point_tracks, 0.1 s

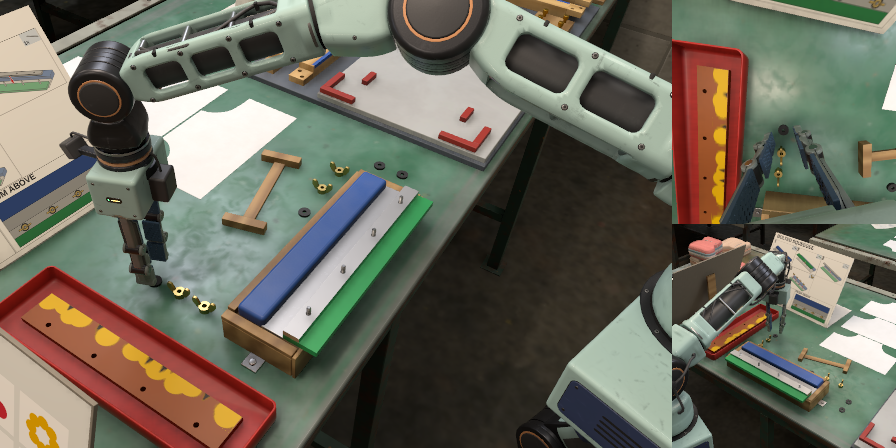R -255 49 860, -4 72 70, 16 -68 71, 34. Base. Camera 1520, 5 -71 -70
0: (134.1, 193.5, 0.777)
1: (142.5, 273.4, 0.841)
2: (157.1, 244.9, 0.880)
base: (0.000, 0.000, 0.000)

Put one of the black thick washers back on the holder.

0: (135.5, 197.3, 0.781)
1: (143.2, 276.3, 0.845)
2: (157.7, 247.8, 0.884)
